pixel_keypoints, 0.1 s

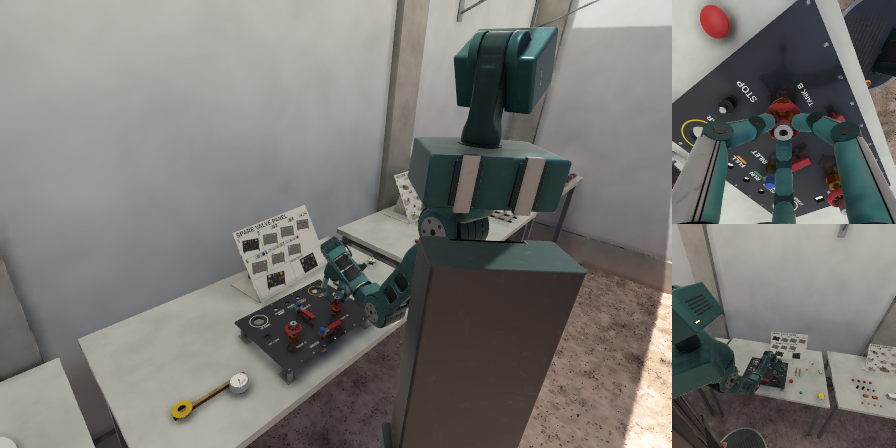R 4 263 1279, -4 91 41, -31 38 -87, 24, tips 0 -21 152, 17 10 153, -18 10 153. Base. Camera 899, 4 -91 -42

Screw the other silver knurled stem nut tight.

R501565499500604497501612503t500502500i498499500m502499500 B500500500
